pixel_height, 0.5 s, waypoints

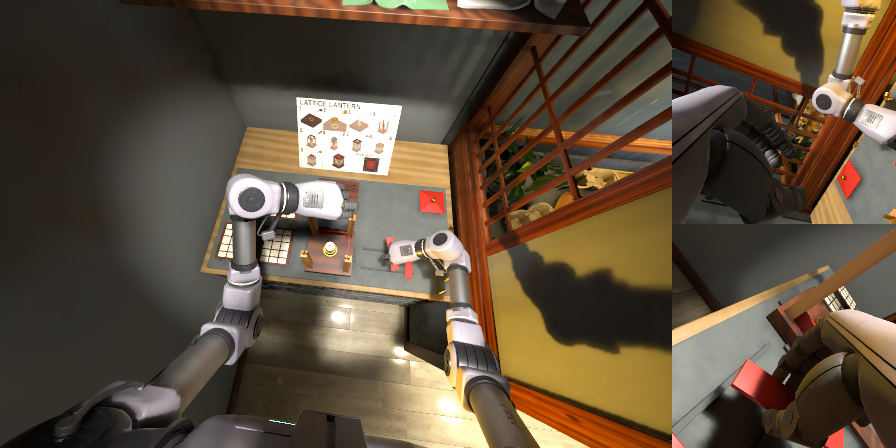R 216 858 195, -5 98 17, -99 -2 -15, 25, tips 15 27 124, 22 66 125, 5 66 125, -12 41 59, -27 38 54. L 12 514 244, 40 81 43, -91 30 29, 26, tips 15 -26 124, 22 -68 125, 5 -68 125, -11 -40 66, -27 -37 59. Base. Camera 949, 0 93 36, 100 0 0

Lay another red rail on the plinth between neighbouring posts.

R384244162552432502485t502520494i499490497m500490496r500502497l500501498 L340206435500500500499t500500500i500500500m500500500r500500500l500500500 B500500500
